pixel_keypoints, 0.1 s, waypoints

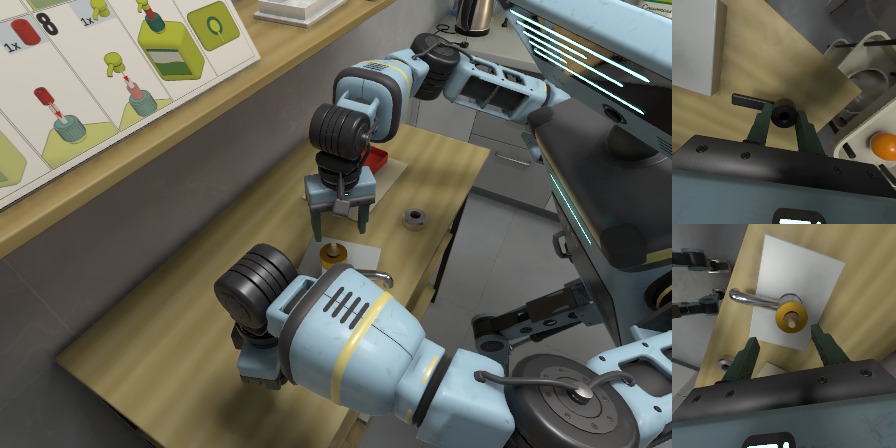R 7 11 729, 1 70 71, -97 18 -16, 72. L -88 214 587, 0 70 71, -14 70 -70, 33. Base. Camera 698, 0 -70 -71

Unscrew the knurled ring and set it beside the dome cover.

R497438488521509488472520491 L432650501439723521442703482 B500500500
